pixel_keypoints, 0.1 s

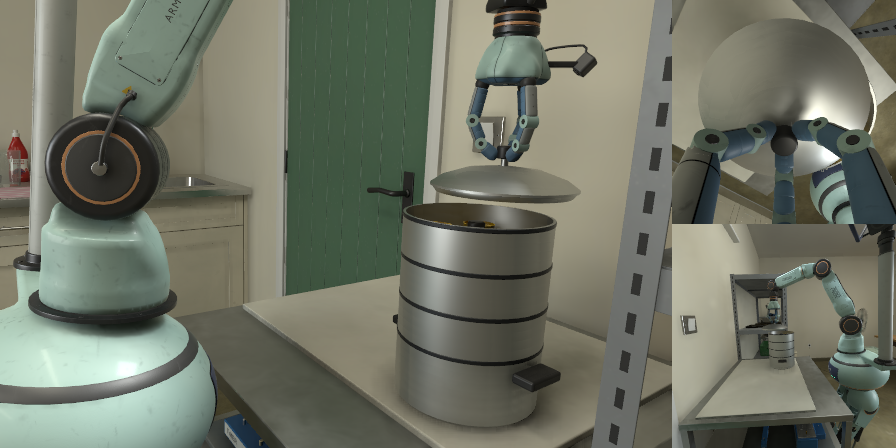R 236 -102 720, -2 98 20, -72 12 -69, 17, tips 0 -16 146, 15 8 146, -14 9 146. Base. Camera 394, 3 -98 -19

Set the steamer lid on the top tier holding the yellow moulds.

R658260474655397468646397481t500519489i476486484m524486483 B500500500
